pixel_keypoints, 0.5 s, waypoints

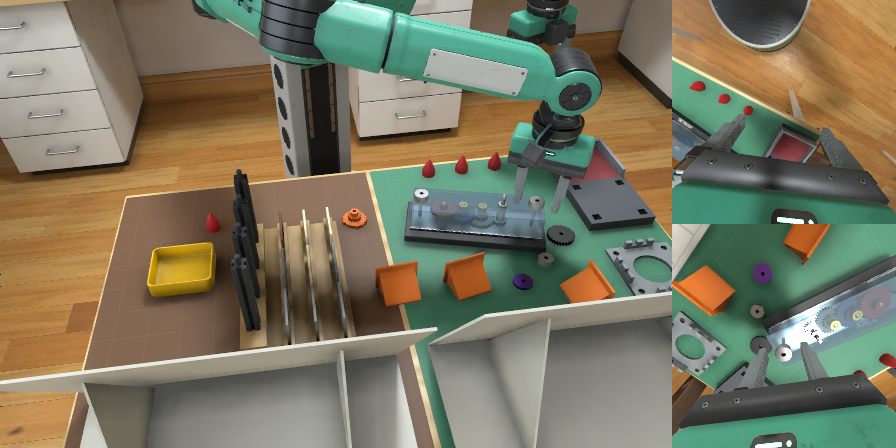R 322 -39 892, 4 73 68, -90 -27 34, 48. L 363 -277 1034, 4 73 68, 90 -32 29, 110. Camera 673, -5 -73 -68

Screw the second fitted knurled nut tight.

R715368500711449530685476470 L706181500720264500664290500
